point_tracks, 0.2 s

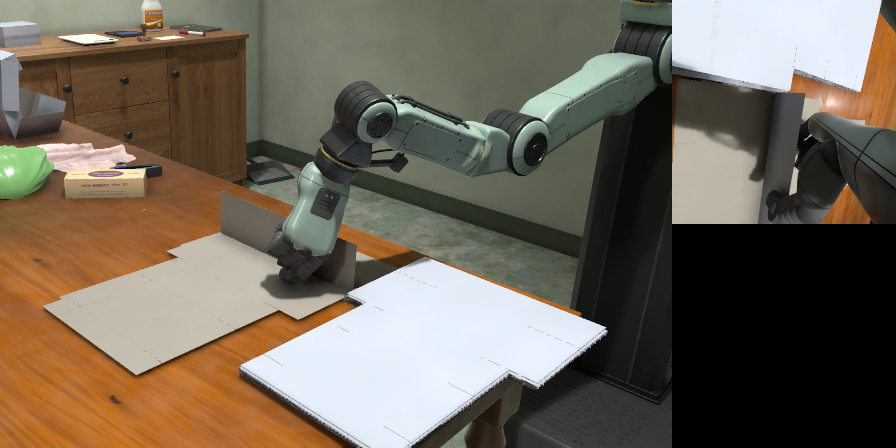R -73 40 1137, -50 36 79, -14 87 -48, 41, tips 19 15 142, 20 97 143, 8 52 89, -13 48 80. Camera 1281, 4 -92 -38
0: (325.8, 220.9, 1.042)
1: (291.7, 231.5, 1.151)
2: (285.3, 265.5, 1.122)
3: (0.019, 0.015, 0.142)
4: (0.020, 0.097, 0.143)
5: (0.008, 0.052, 0.089)
6: (-0.013, 0.048, 0.080)

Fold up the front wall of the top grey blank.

0: (319.7, 224.5, 1.034)
1: (285.2, 234.8, 1.143)
2: (278.6, 270.2, 1.113)
4: (0.020, 0.102, 0.143)
